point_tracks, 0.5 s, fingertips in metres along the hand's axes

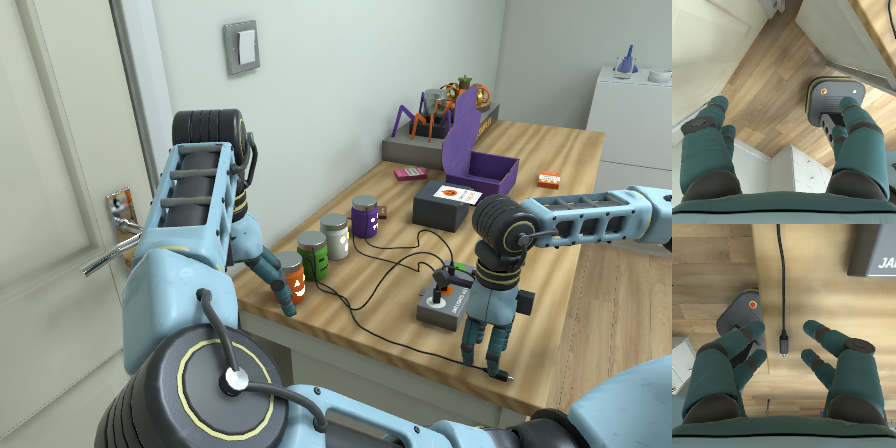R 231 196 748, 3 88 47, 49 -42 76, 39, tips 18 -28 131, 19 28 131, -19 28 131, -19 -28 131. L -128 106 621, 2 88 47, 98 -12 18, 112, tips 19 66 131, 19 -66 131, -19 -66 131, -19 66 131. Base. Camera 576, -2 -88 -47
0: (494.3, 286.0, 0.691)
1: (479.6, 362.1, 0.725)
2: (489.3, 338.2, 0.770)
3 thumb: (0.018, -0.028, 0.131)
4 index: (0.019, 0.028, 0.131)
5 middle: (-0.019, 0.028, 0.131)
6 ring: (-0.019, -0.028, 0.131)
10: (222.7, 223.1, 0.564)
11: (286.3, 297.9, 0.632)
12: (182.2, 313.4, 0.609)
13 thumb: (0.019, 0.066, 0.131)
14 index: (0.019, -0.066, 0.131)
15 middle: (-0.019, -0.066, 0.131)
16 ring: (-0.019, 0.066, 0.131)
base: (0.000, 0.000, 0.000)

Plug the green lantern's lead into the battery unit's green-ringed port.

0: (491.7, 300.7, 0.704)
1: (478.1, 370.9, 0.745)
2: (484.9, 353.8, 0.777)
3 thumb: (0.018, -0.018, 0.131)
4 index: (0.019, 0.019, 0.131)
5 middle: (-0.019, 0.019, 0.131)
6 ring: (-0.019, -0.019, 0.131)
10: (222.7, 223.2, 0.564)
11: (286.2, 298.0, 0.632)
12: (182.0, 313.4, 0.609)
